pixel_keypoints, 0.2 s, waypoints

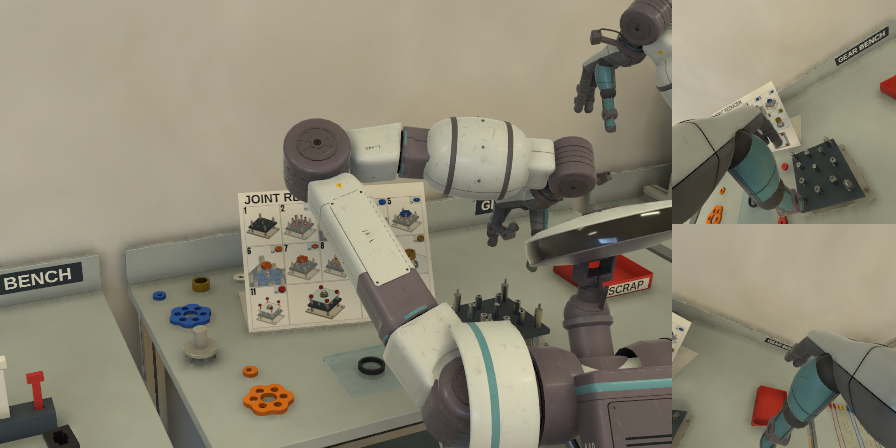R 540 -228 1834, -2 92 40, -14 -40 91, 119, tips 21 -13 152, 30 130 154, 6 130 155. L 344 50 1727, -8 90 43, 56 40 -73, 59, tips 21 -3 153, 21 -111 154, 8 -54 92. Base. Camera 959, 2 -92 -39

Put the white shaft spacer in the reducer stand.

R765250500771350500744322500 L644391507644484511627468502t502484488i503517484m500500499 B500500500
